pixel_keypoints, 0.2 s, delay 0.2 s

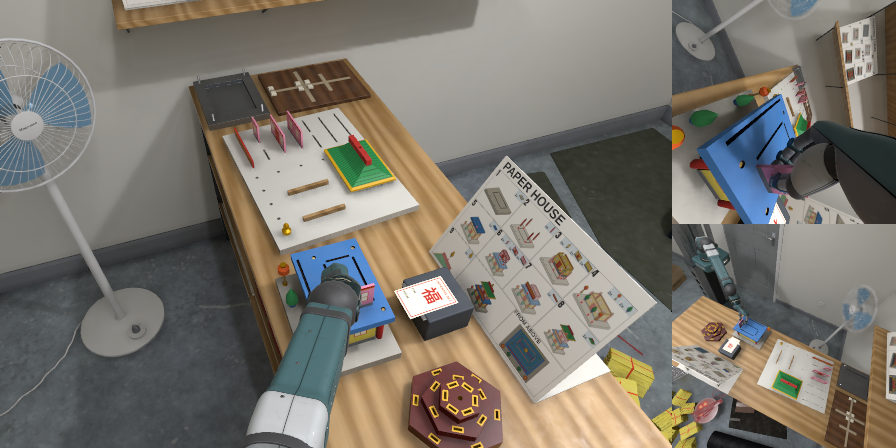R 35 143 935, 45 46 77, -36 -70 62, 3, tips 15 38 124, 24 56 125, 7 55 126. Base. Camera 928, 1 -70 -72

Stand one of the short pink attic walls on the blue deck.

R488575500520621496514599505t500493500i500507500m500508500 B500500500
